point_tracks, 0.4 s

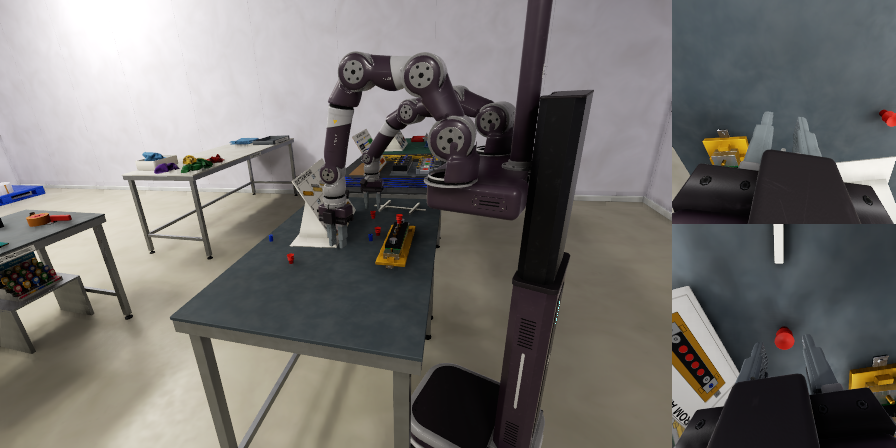R 167 -83 1572, 7 93 37, 95 5 -31, 44. L 6 57 1077, 7 93 37, -84 -14 52, 27. Base. Camera 569, -7 -93 -36
0: (370.9, 179.1, 1.528)
1: (365.0, 204.5, 1.582)
2: (378.8, 205.0, 1.562)
10: (334.2, 204.9, 1.032)
11: (330.7, 240.0, 1.089)
12: (343.4, 242.6, 1.064)
base: (0.000, 0.000, 0.000)

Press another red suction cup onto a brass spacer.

0: (371.0, 183.3, 1.535)
1: (365.0, 208.5, 1.589)
2: (378.8, 209.0, 1.569)
10: (334.2, 204.8, 1.033)
11: (330.7, 240.0, 1.089)
12: (343.4, 242.6, 1.064)
